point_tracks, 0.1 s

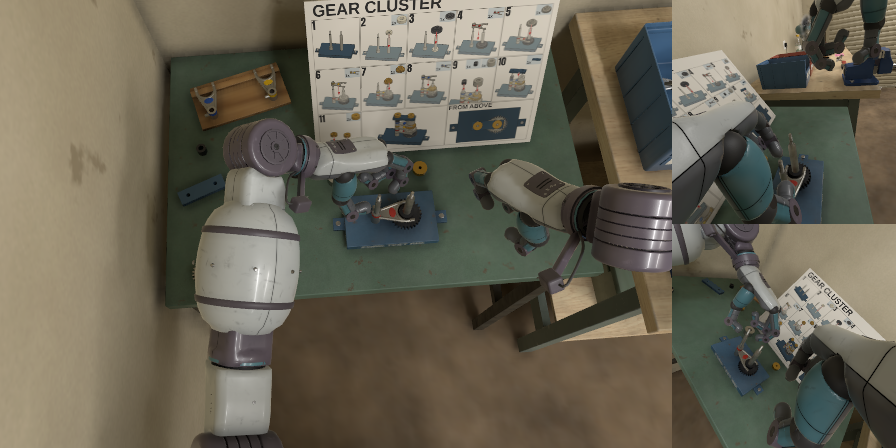R 243 -6 835, 1 33 94, -53 -80 29, 20, tips 25 30 134, 26 86 135, 8 54 93. L 77 -42 955, 37 53 76, -81 59 -2, 22, tips 24 -27 134, 25 -85 135, 9 -54 88. Camera 1849, -1 -33 -95
0: (523.2, 187.2, 0.722)
1: (507.0, 229.6, 0.829)
2: (490.5, 208.0, 0.841)
3: (0.025, 0.030, 0.134)
4: (0.026, 0.086, 0.135)
5: (0.008, 0.054, 0.093)
10: (356.3, 154.1, 0.864)
11: (370.2, 205.5, 0.955)
12: (390.2, 191.1, 0.956)
13: (0.024, -0.027, 0.134)
14: (0.025, -0.085, 0.135)
15: (0.009, -0.054, 0.088)

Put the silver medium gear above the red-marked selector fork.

0: (522.9, 187.4, 0.722)
1: (506.9, 229.8, 0.830)
2: (490.2, 208.0, 0.841)
5: (0.009, 0.054, 0.093)
10: (347.7, 148.0, 0.844)
11: (364.3, 200.3, 0.935)
12: (383.4, 183.9, 0.938)
13: (0.024, -0.028, 0.133)
14: (0.025, -0.087, 0.135)
15: (0.009, -0.055, 0.092)
